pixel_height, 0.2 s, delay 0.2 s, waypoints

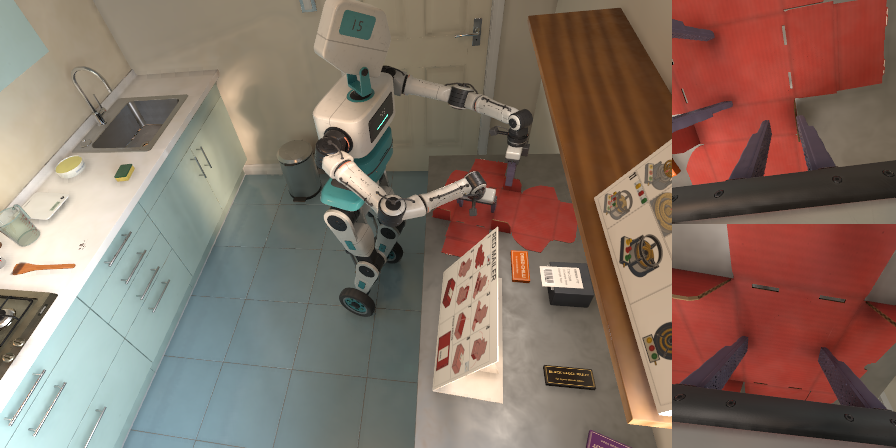R 342 1260 1154, 19 89 41, -91 0 41, 108. L 475 1197 1218, -2 100 -6, 42 6 90, 40. Base. Camera 1279, -12 73 67, 99 17 0

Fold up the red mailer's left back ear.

R476208005499500500499 L507185060499500501500 B500500500
